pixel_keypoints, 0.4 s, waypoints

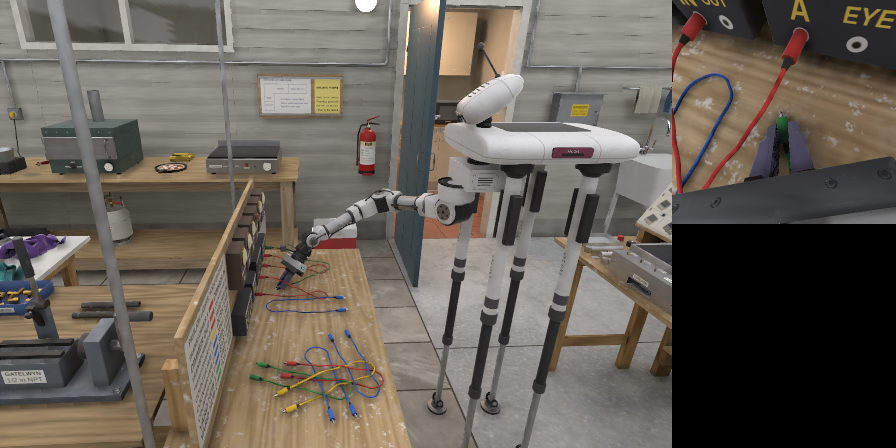R -226 252 1701, -54 84 -9, -60 -30 75, 12. Base. Camera 889, 1 -93 -37

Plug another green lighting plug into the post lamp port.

R465532498451569502448566497 B500500500
